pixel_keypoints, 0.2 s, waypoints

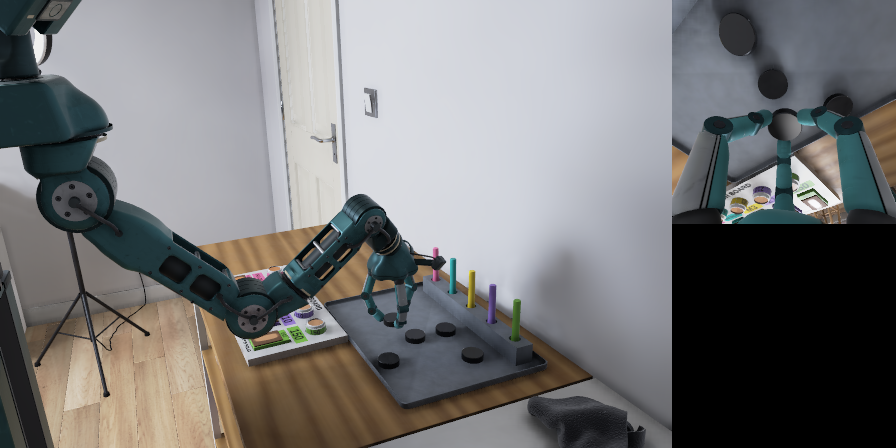R 117 185 1158, 7 94 32, -72 27 -64, 35, tips 0 -25 152, 23 13 152, -23 13 152. Base. Camera 618, -6 -94 -32

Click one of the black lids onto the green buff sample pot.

R527547509536622506523633512t500522490i474485486m527484485
